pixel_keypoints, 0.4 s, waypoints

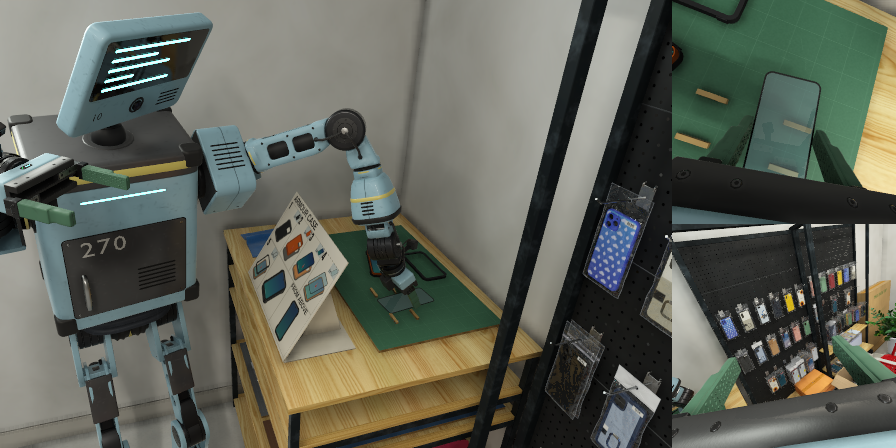R -337 -36 727, 96 22 -16, -25 45 -86, 110. L 199 201 1447, 37 70 62, 48 42 -77, 71. Base. Camera 884, 6 -89 -45

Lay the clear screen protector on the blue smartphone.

R188433500 L554542550572584568548569548 B500500500
